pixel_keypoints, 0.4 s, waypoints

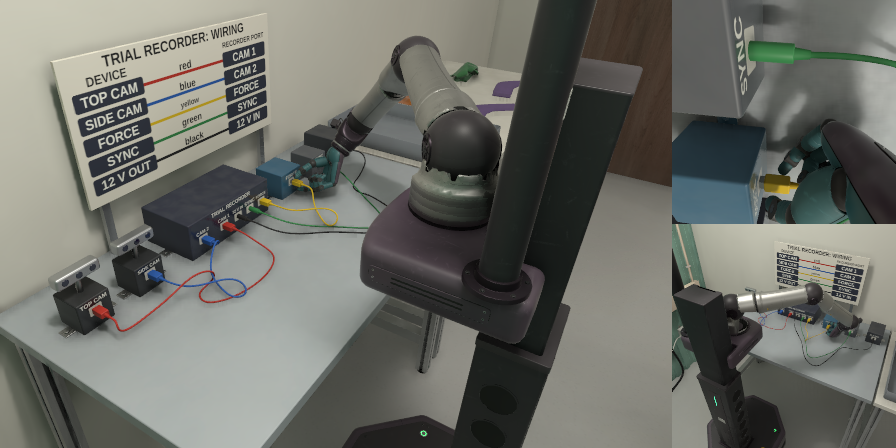R -100 -117 1408, -90 38 -23, 20 81 54, 13, tips 14 28 124, 15 67 125, 6 44 71, -10 41 64, -22 40 58. Base. Camera 1502, 3 -84 -54

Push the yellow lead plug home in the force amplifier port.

R504402471466435487472446498t500499500i500499500m500500502r500499502l500499502 B500500500
